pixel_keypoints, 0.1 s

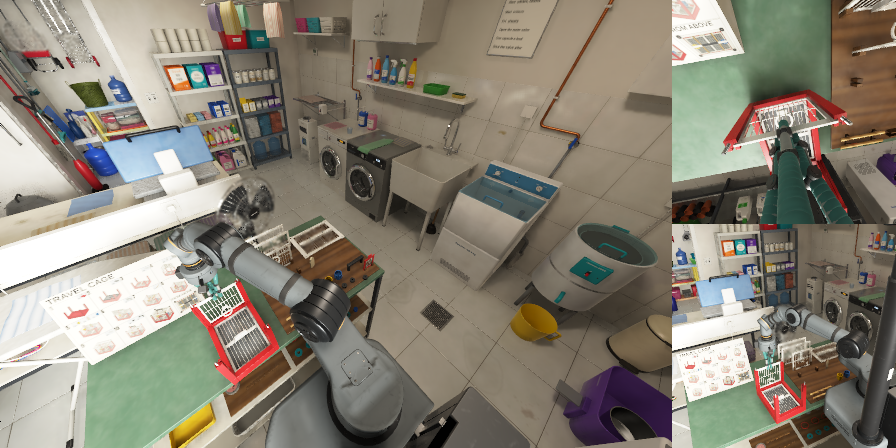R -471 279 884, 0 75 66, 32 -63 71, 9. Base. Camera 984, 0 -75 -66

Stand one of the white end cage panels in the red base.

R370579506380608511383602501 B500500500
